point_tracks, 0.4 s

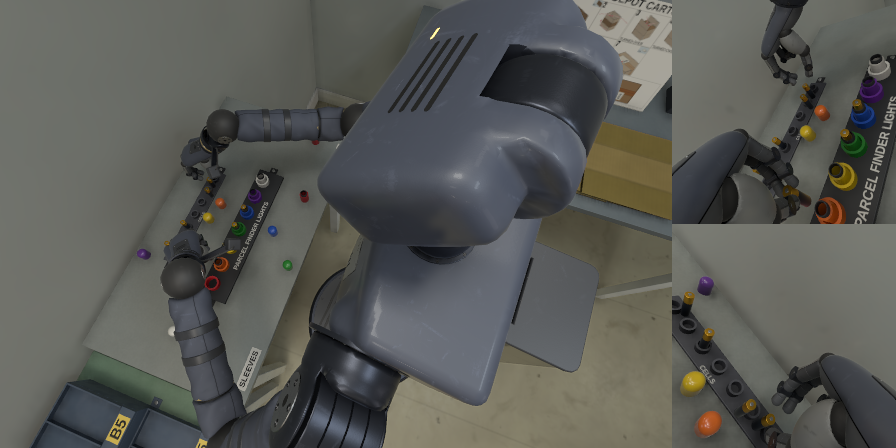R -354 -136 928, 0 34 94, -100 -1 0, 22, tips 15 29 124, 24 65 125, 7 65 125, -10 40 66, -22 40 58. L -318 72 819, -1 33 94, 55 79 -28, 4, tips 16 -38 124, 24 -58 125, 6 -57 126, -10 -40 59, -21 -40 53. Base. Camera 1777, 0 -34 -94
0: (188.3, 149.6, 0.816)
1: (213.6, 173.5, 0.928)
2: (198.4, 173.4, 0.928)
3: (0.015, 0.029, 0.124)
4: (0.024, 0.065, 0.125)
5: (0.007, 0.065, 0.125)
6: (-0.010, 0.040, 0.066)
7: (-0.022, 0.040, 0.058)
10: (183.1, 238.1, 0.706)
11: (205.9, 256.6, 0.816)
12: (201.6, 248.6, 0.822)
13: (0.016, -0.038, 0.124)
14: (0.024, -0.058, 0.125)
15: (0.006, -0.057, 0.126)
16: (-0.010, -0.040, 0.059)
17: (-0.021, -0.040, 0.053)
base: (0.000, 0.000, 0.000)

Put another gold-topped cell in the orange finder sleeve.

0: (187.7, 149.9, 0.827)
1: (212.6, 173.6, 0.940)
2: (197.7, 173.4, 0.940)
4: (0.024, 0.066, 0.125)
6: (-0.010, 0.040, 0.065)
7: (-0.021, 0.039, 0.060)
10: (189.1, 241.5, 0.712)
11: (210.8, 258.9, 0.822)
12: (207.1, 252.2, 0.828)
13: (0.015, -0.047, 0.121)
14: (0.023, -0.052, 0.123)
15: (0.006, -0.051, 0.123)
16: (-0.011, -0.042, 0.056)
17: (-0.021, -0.041, 0.051)
